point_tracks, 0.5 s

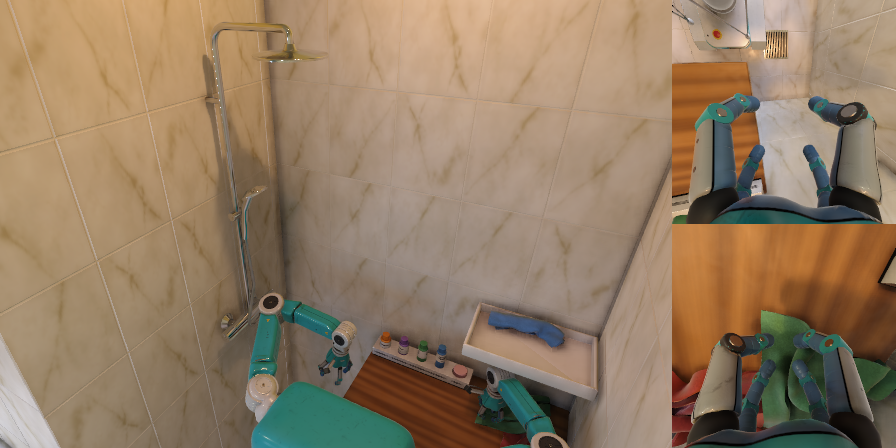R 542 672 1491, 2 83 56, 88 -28 39, 33, tips 0 -24 123, 23 0 123, 0 23 123, -23 0 123. L -8 547 1555, -17 80 57, -95 2 -31, 72, tips 0 43 123, 43 0 123, 0 -43 123, -42 0 123. Base. Camera 1357, 0 -87 -49
0: (494.2, 392.0, 1.424)
1: (482.1, 415.9, 1.481)
2: (493.1, 409.1, 1.501)
3: (0.000, -0.024, 0.123)
4: (0.023, 0.000, 0.123)
5: (0.000, 0.023, 0.123)
6: (-0.023, 0.000, 0.123)
10: (338.7, 350.4, 1.486)
11: (321.0, 372.5, 1.540)
12: (344.7, 369.4, 1.569)
13: (0.000, 0.043, 0.123)
14: (0.043, 0.000, 0.123)
15: (0.000, -0.043, 0.123)
16: (-0.042, 0.000, 0.123)
base: (0.000, 0.000, 0.000)

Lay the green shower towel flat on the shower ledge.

0: (493.2, 396.6, 1.419)
1: (478.6, 416.7, 1.491)
2: (494.9, 405.5, 1.515)
3: (0.000, -0.036, 0.123)
4: (0.034, 0.000, 0.123)
5: (0.000, 0.035, 0.123)
6: (-0.035, 0.000, 0.123)
10: (338.7, 350.5, 1.486)
11: (321.0, 372.5, 1.540)
12: (344.6, 369.4, 1.569)
16: (-0.043, 0.000, 0.123)
